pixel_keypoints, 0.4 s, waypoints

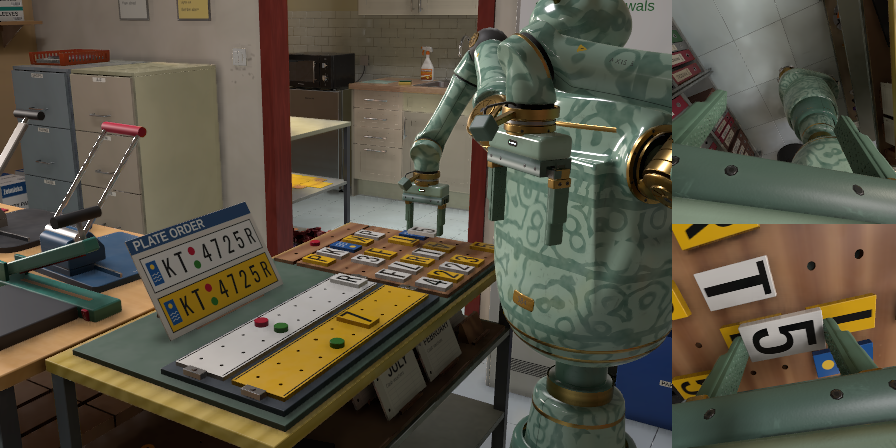R 230 12 1927, 0 96 27, -84 -15 52, 75. L 244 -2 965, 1 96 28, -39 -26 89, 110. Base. Camera 629, -1 -96 -28

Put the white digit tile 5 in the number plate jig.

R543453443558529444528520443 L691360500656479500717517500 B500500500
